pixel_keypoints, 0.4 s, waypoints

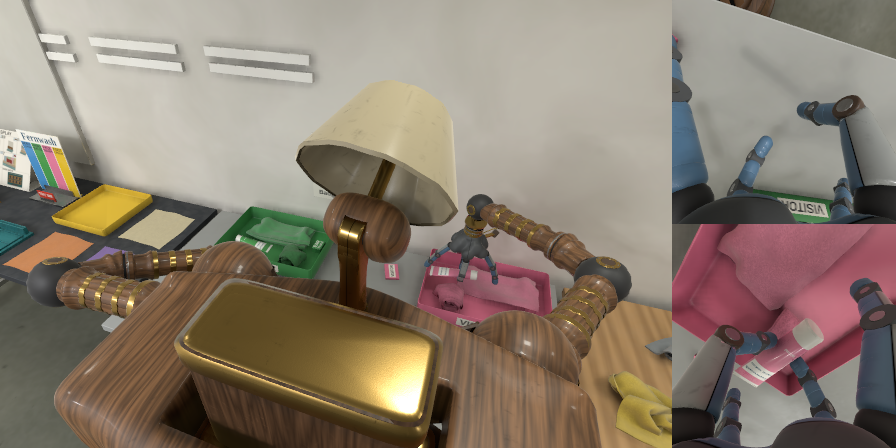R 447 172 1399, -2 80 60, -35 56 -75, 32, tips 0 -26 178, 115 0 177, 0 26 178, -121 0 176. L -280 318 1276, 0 80 59, -77 38 -51, 55, tips 0 38 179, 146 0 157, 0 -38 179, -142 0 161. Base. Camera 1908, -1 -80 -60

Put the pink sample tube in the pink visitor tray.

R631532499624565495622576503t500509495i500500500m500487494r500500500 L409606499402654497425634501i500500500m500499500r496500496 B490382499
